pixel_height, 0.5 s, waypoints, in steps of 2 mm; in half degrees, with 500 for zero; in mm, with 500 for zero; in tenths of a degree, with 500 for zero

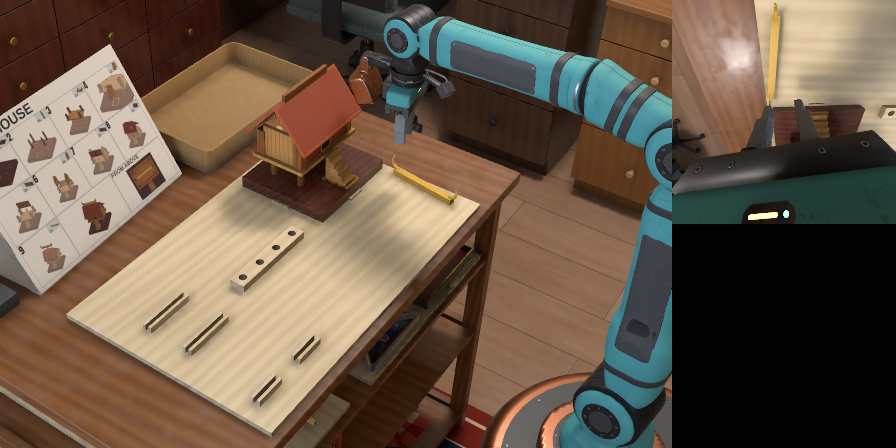R 159 1113 1600, 0 100 -1, -39 -1 -92, 30. Base. Camera 2116, 1 64 76, 100 -2 0

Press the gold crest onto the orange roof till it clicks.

R424162469501538500500 B500500500
